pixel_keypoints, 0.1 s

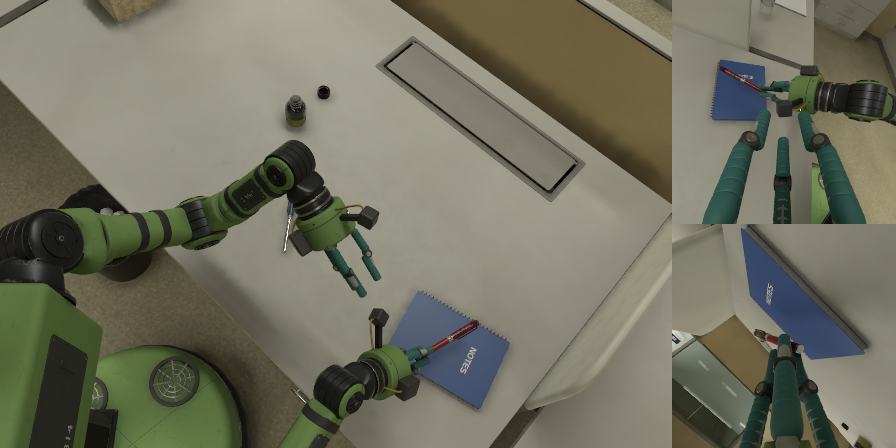R 161 242 1032, 68 -8 73, -53 62 57, 14. L 44 97 924, 51 82 27, -18 40 -90, 36. Camera 1103, 5 -42 -90

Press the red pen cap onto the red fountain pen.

R548711521593686520583695518 L488497500
